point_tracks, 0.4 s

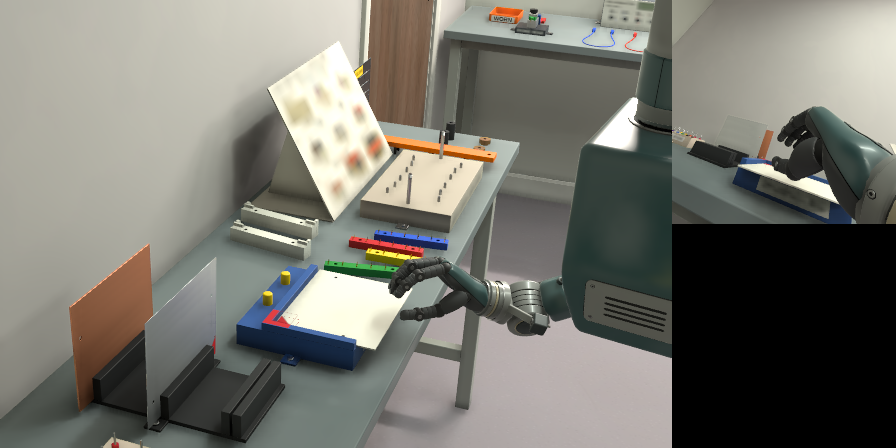R 106 121 1463, -91 38 -19, -31 -90 -31, 24, tips 15 27 125, 21 66 125, 4 66 126, -13 67 122, -27 69 110. Base. Camera 815, 4 -90 -43
0: (471.7, 271.1, 1.486)
1: (407.6, 313.4, 1.470)
2: (399.5, 288.4, 1.456)
3: (0.015, 0.027, 0.125)
4: (0.021, 0.066, 0.125)
5: (0.004, 0.066, 0.126)
6: (-0.013, 0.067, 0.122)
7: (-0.027, 0.069, 0.110)
base: (0.000, 0.000, 0.000)

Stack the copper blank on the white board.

0: (415.6, 235.1, 1.434)
1: (356.4, 289.3, 1.422)
2: (341.6, 264.4, 1.416)
